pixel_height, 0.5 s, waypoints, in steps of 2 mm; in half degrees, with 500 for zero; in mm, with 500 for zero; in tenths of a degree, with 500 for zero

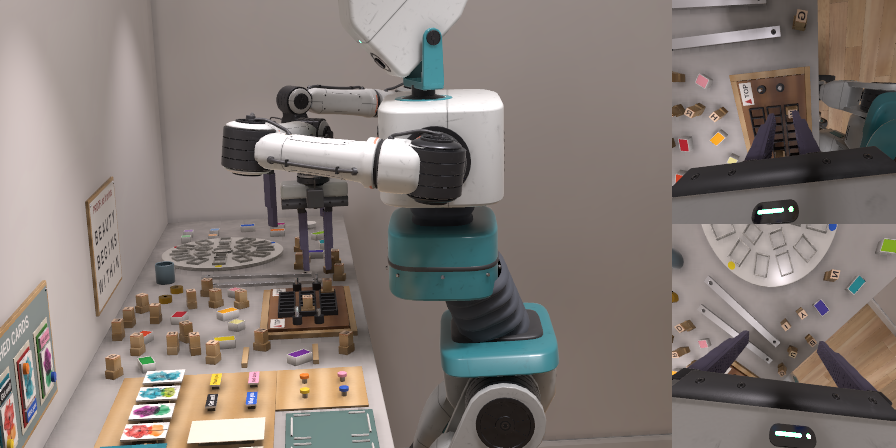R -100 478 2201, 0 100 0, 81 0 59, 128. L -57 517 1935, 0 100 3, 100 0 8, 31. Base. Camera 1422, -1 22 98, 100 4 0

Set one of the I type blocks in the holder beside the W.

R298215472500500500500 L221263456529448509500 B500500500
